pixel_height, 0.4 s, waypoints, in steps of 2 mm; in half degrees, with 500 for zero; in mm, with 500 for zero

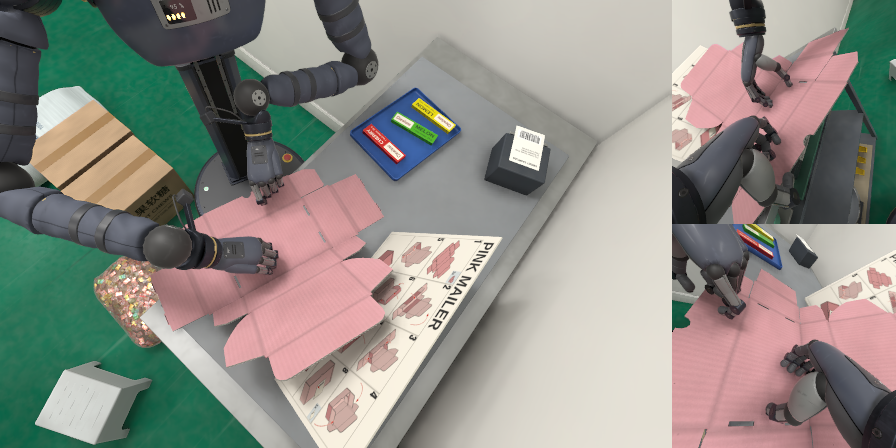R -142 741 185, 1 100 -1, 98 0 18, 58, tips 16 10 124, 21 84 125, 4 82 125, -12 83 121, -27 85 109. L -125 751 361, 10 99 -12, -9 13 99, 29, tips 16 -17 107, 16 -78 108, 6 -44 74, -10 -40 66, -22 -39 59. Camera 1617, 6 94 34, 100 -7 0

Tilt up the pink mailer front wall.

R251258431501500500485t500506500i500498501m500499500r500500500l500500500 L267196427500500500501t500500500i500500500m500500500r500500499l500500500
